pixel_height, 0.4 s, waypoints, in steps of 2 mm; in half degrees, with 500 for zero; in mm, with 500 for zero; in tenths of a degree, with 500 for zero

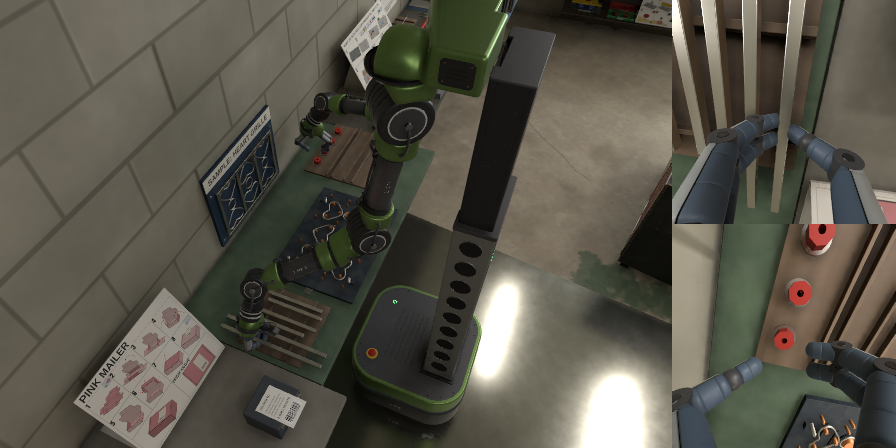R -129 1337 1510, 6 100 0, 100 -6 -3, 42, tips 0 -30 129, 12 29 131, -12 29 131. L -282 1379 718, 3 100 8, -41 8 -91, 5, tips 0 11 144, 12 -11 146, -12 -11 147. Base. Camera 2211, -3 76 65, 100 4 0

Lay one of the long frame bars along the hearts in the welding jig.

R315150437500500500501t500500500i500500500m500500500 L259335426500503501495t500475486i500521489m500521489 B500500500
